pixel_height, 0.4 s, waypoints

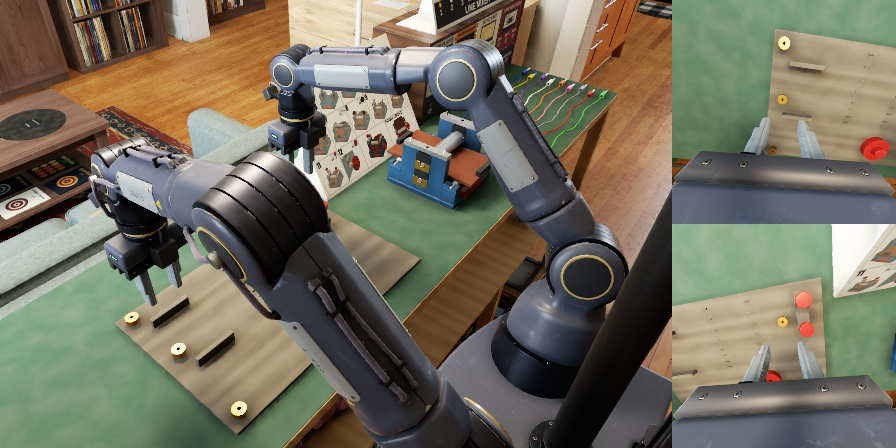R -69 601 897, 0 100 0, 71 0 71, 38. L -265 601 570, 0 100 0, 61 0 79, 38. Base. Camera 773, 1 64 77, 100 -1 0

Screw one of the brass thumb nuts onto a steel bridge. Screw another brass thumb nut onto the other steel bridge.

R298213062499496500494 L173333063500499500500 B500500500
